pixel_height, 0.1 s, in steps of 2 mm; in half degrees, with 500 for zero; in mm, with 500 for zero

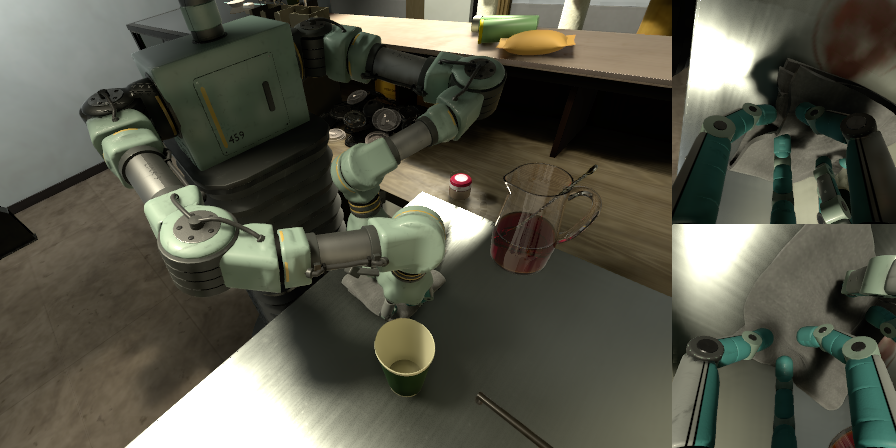R 37 581 390, -9 97 24, 64 -13 76, 25, tips 0 -20 145, 19 11 146, -17 10 146. L 5 581 486, 8 99 -9, 98 -6 17, 24, tips 0 21 148, 14 -8 147, -19 -13 148. Camera 1519, -10 68 73, 99 15 0

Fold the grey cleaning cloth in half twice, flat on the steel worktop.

R398299469500500500503t500498501i501500500m499501501 L378264469500500500482t500498499i494504499m501503499
